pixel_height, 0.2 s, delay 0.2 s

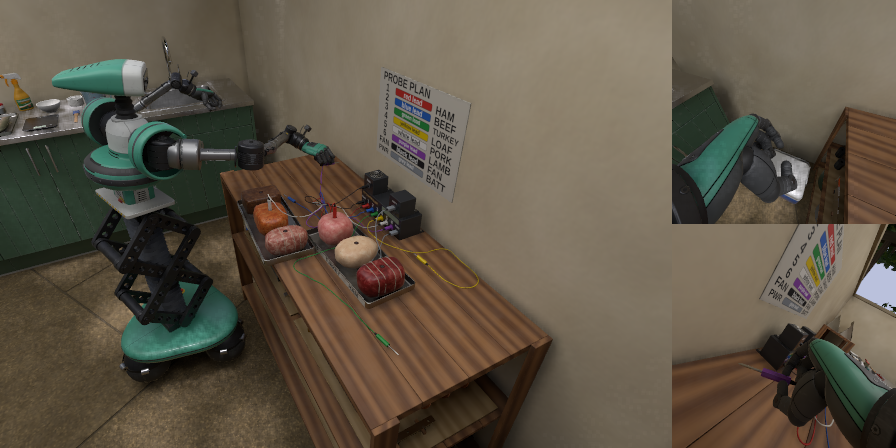R -32 789 1563, 47 87 -16, 72 -48 -50, 1, tips 18 35 106, 18 56 108, 7 46 62, -10 43 56, -22 42 51. L -578 661 1912, 53 81 -25, -39 -3 -92, 11, tips 18 -29 106, 17 -66 108, 6 -44 74, -10 -40 66, -22 -40 59. Base. Camera 905, 0 57 82, 100 0 0

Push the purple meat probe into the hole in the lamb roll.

R329160141475474497499t501512494i503488493m500500500r500500500l500500500 L217109244500500500501i500500500m500500500r500500500l500500500 B500500500
